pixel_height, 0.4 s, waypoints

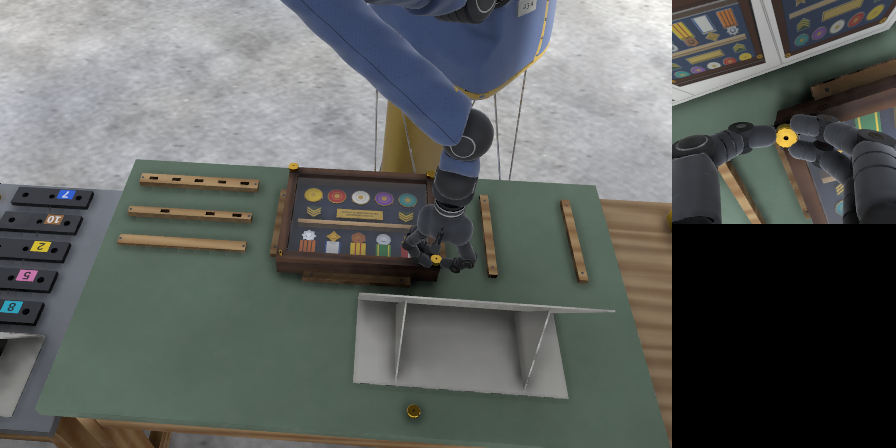R 227 1033 731, 1 100 0, -90 1 44, 13, tips 0 -19 159, 15 16 160, -15 16 160. Base. Camera 1094, 1 78 63, 100 -1 0

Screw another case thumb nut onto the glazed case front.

R434261062501588501487t500503498i500498499m500494497 B500500500
